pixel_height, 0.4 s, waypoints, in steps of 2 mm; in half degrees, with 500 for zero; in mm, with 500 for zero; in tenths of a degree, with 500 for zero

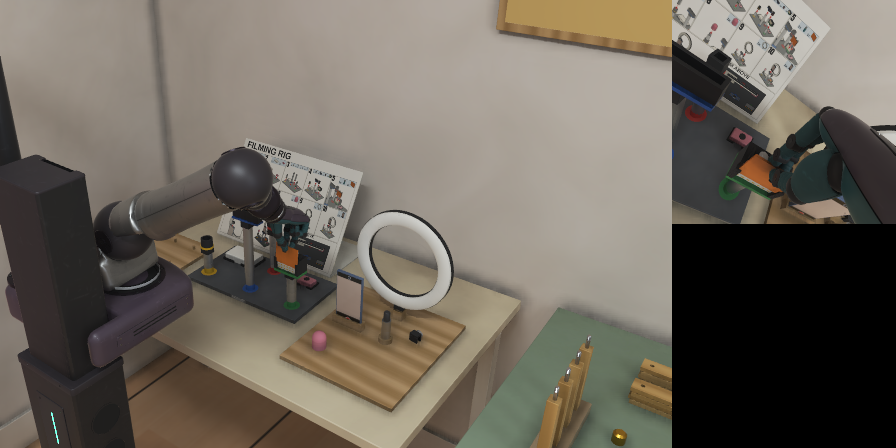R -99 844 1462, 4 100 8, 58 -9 81, 0, tips 16 38 124, 24 51 126, 8 51 126, -10 43 56, -22 42 51. Base. Camera 1781, 1 47 88, 100 -2 0

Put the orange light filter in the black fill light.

R287249461t503519493i498495498m498491495r500500501l501499501 B500500500
